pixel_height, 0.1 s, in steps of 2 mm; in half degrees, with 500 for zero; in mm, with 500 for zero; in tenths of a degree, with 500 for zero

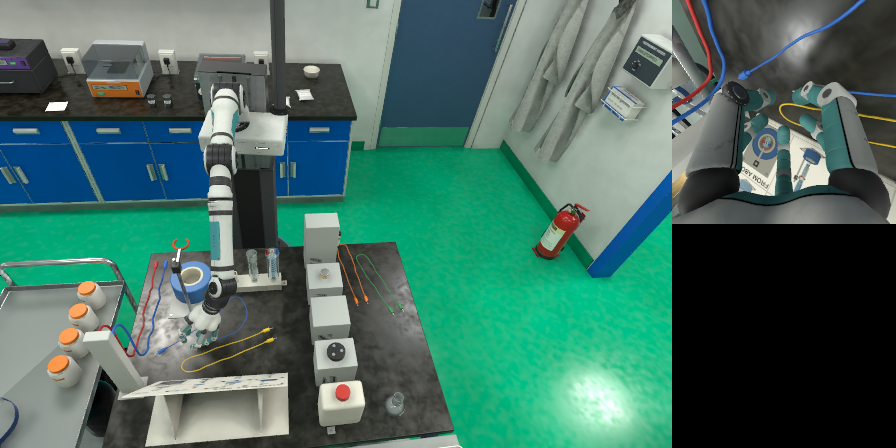R -391 1267 673, -44 85 -27, 71 15 -69, 43, tips 0 -29 147, 28 -10 146, 17 24 147, -17 23 147, -28 -9 146. Base. Camera 1330, 5 71 70, 100 -8 0

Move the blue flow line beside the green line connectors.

R192340024495496510501t500499500i500500500m499500500r500500500l500500500 B500500500
